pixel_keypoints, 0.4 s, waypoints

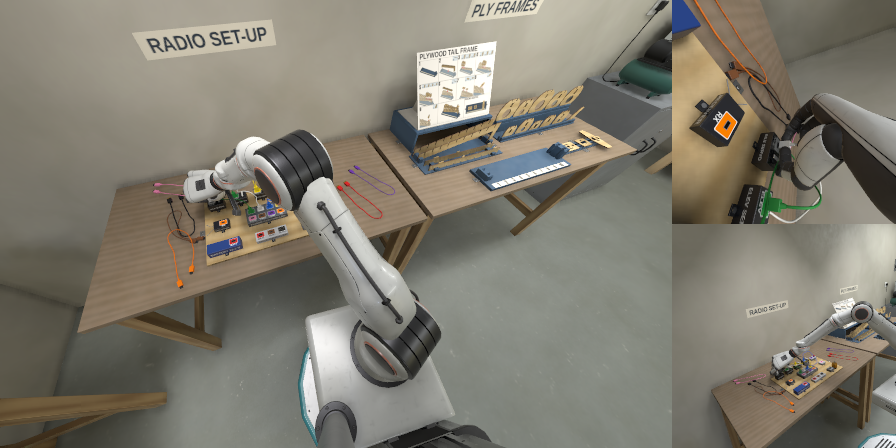R -497 -100 892, -25 5 97, -96 13 -25, 0, tips 21 54 153, 27 82 156, 9 64 89, -15 61 80, -31 59 72. Base. Camera 714, 0 -58 -81

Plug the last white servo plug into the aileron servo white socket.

R364459503379463504374463506t507520489i503480488m500499500r500500500l501500500
